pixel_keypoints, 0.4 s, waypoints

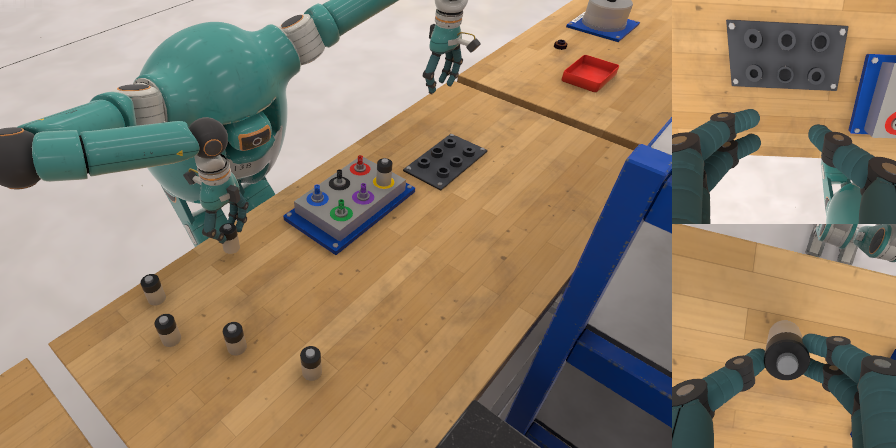R -227 14 1083, 1 71 70, 47 -62 63, 26, tips 0 -21 144, 12 22 146, -12 21 146. L 252 -342 1253, 1 71 70, -69 52 -51, 40, tips 0 29 145, 12 -28 147, -12 -27 146. Base. Camera 1700, -2 -72 -70

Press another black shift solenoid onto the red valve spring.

R415392509418467513426454504t500536480i500468486m500469486 L608217500594297499610281502t500500500i500500500m500500500 B500500500
